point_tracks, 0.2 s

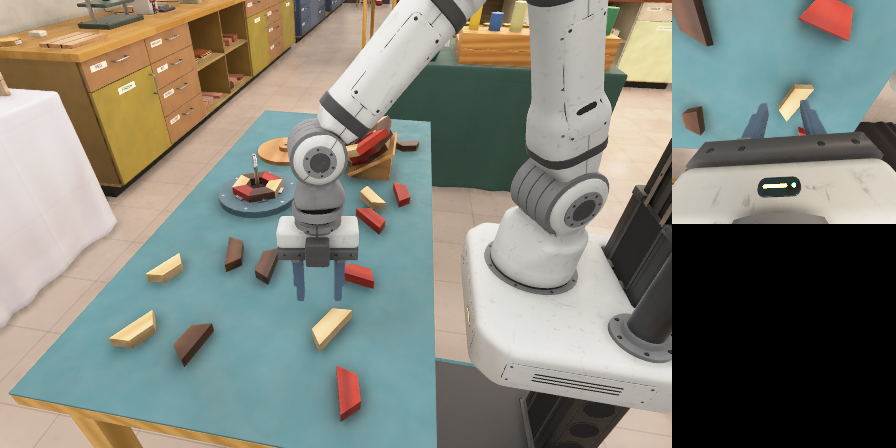R -25 103 611, 0 86 50, 100 0 1, 46. Base. Camera 513, 0 -81 -59
0: (317.0, 222.3, 0.551)
1: (297.0, 290.0, 0.611)
2: (340.0, 290.0, 0.611)
base: (0.000, 0.000, 0.000)

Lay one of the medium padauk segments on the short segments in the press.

0: (328.0, 252.3, 0.505)
1: (305.9, 320.1, 0.569)
2: (351.9, 318.9, 0.571)
